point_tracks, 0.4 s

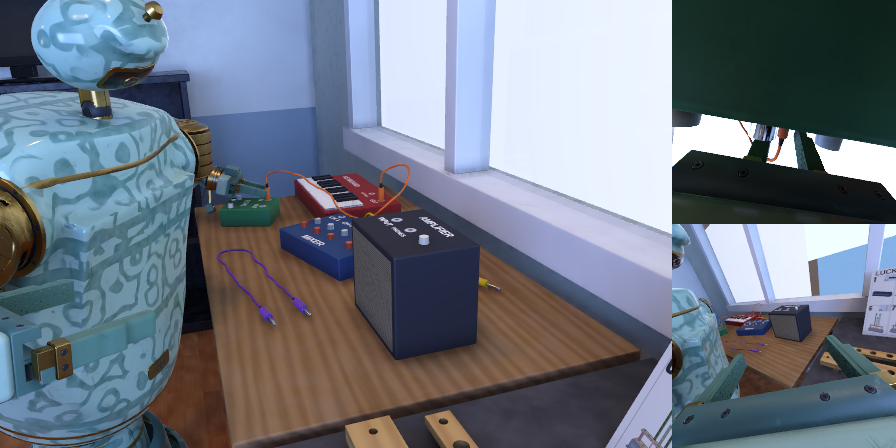R -205 72 471, 58 -16 80, 81 15 -56, 110. L -202 -92 1536, 97 24 5, 3 -33 94, 30. Base. Camera 471, -5 -95 -32
0: (-67.9, 356.6, 0.375)
1: (55.5, 291.0, 0.508)
2: (142.4, 326.7, 0.434)
10: (220.2, 179.5, 1.530)
11: (263.7, 187.7, 1.560)
12: (261.0, 192.5, 1.513)
base: (0.000, 0.000, 0.000)

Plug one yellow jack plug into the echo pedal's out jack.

0: (-67.9, 356.8, 0.375)
1: (55.6, 291.2, 0.508)
2: (142.5, 326.9, 0.434)
10: (209.4, 175.5, 1.527)
11: (253.2, 183.7, 1.556)
12: (250.1, 188.5, 1.510)
